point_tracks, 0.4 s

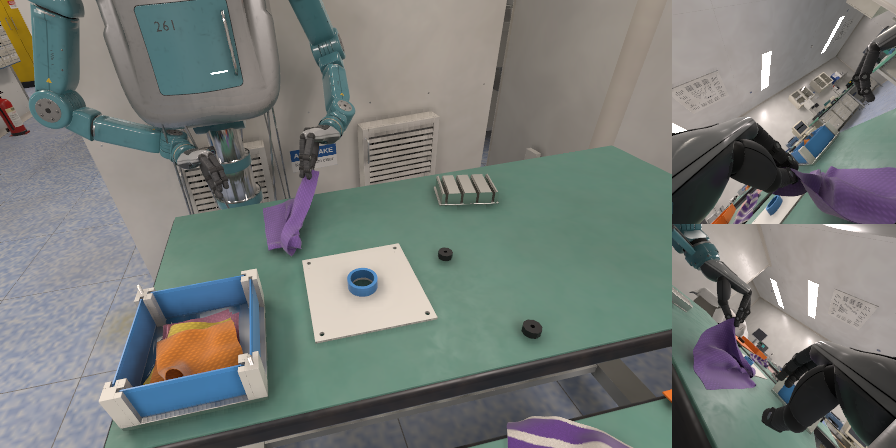R -280 -84 903, 52 85 -5, 41 -30 -86, 44, tips 15 17 125, 21 76 126, 4 76 126. L -70 -119 868, -18 97 -13, 29 18 94, 0, tips 14 -38 125, 23 -47 124, 5 -47 125. Base. Camera 503, -8 -81 -57
0: (195.1, 146.7, 0.910)
1: (217.9, 193.1, 0.931)
2: (221.5, 183.2, 0.876)
3: (0.015, 0.017, 0.125)
4: (0.021, 0.076, 0.126)
5: (0.004, 0.076, 0.126)
10: (314.6, 123.9, 0.884)
11: (306.4, 173.5, 0.877)
12: (303.2, 170.8, 0.859)
13: (0.014, -0.038, 0.125)
14: (0.023, -0.047, 0.124)
15: (0.005, -0.047, 0.125)
base: (0.000, 0.000, 0.000)

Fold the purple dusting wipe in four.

0: (195.6, 147.3, 0.909)
1: (219.8, 193.2, 0.932)
2: (223.2, 183.2, 0.876)
5: (0.004, 0.075, 0.125)
10: (313.0, 122.1, 0.881)
11: (305.4, 172.0, 0.875)
12: (302.2, 169.3, 0.856)
13: (0.017, -0.059, 0.117)
14: (0.020, -0.036, 0.119)
15: (0.005, -0.041, 0.122)
